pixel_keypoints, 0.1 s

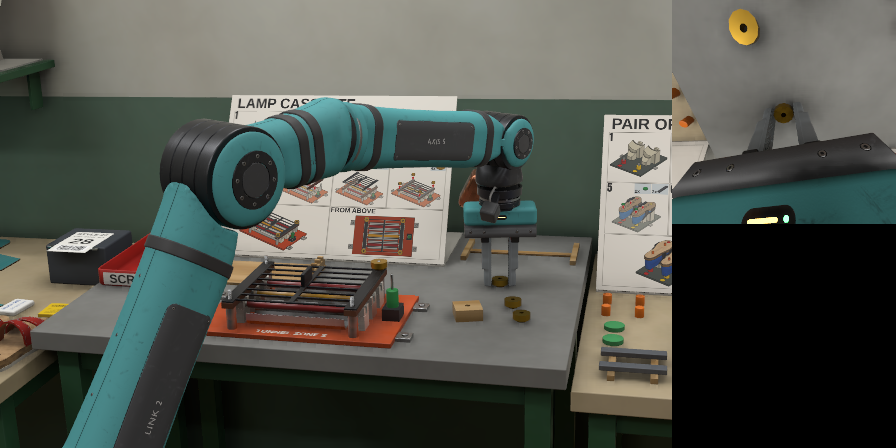R 261 85 1742, 4 96 28, -100 2 10, 27. Camera 598, -4 -96 -28

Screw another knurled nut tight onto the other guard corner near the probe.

R661470500668578501656577499
